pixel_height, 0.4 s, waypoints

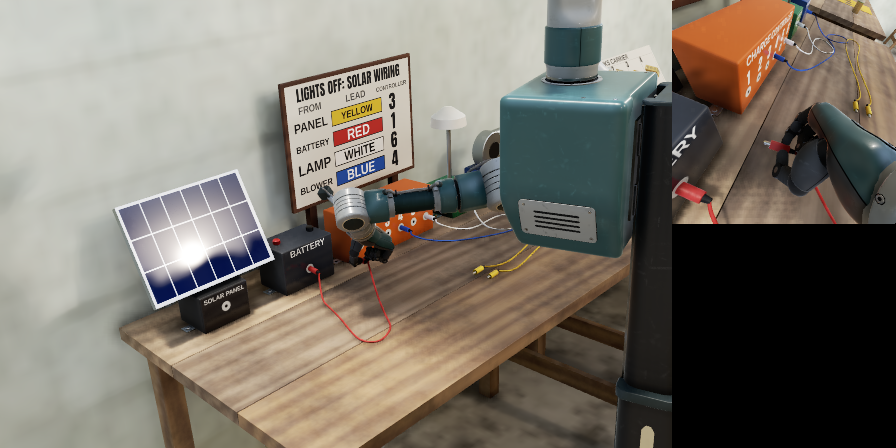R 5 717 1525, -27 94 23, 75 5 66, 1, tips 18 34 106, 18 56 108, 7 44 66, -10 41 59, -21 40 53. Base. Camera 770, -3 37 93, 100 8 0

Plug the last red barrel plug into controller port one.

R381253046492498509499t500505498i501495497m500500498r500502499l500501499 B500500500
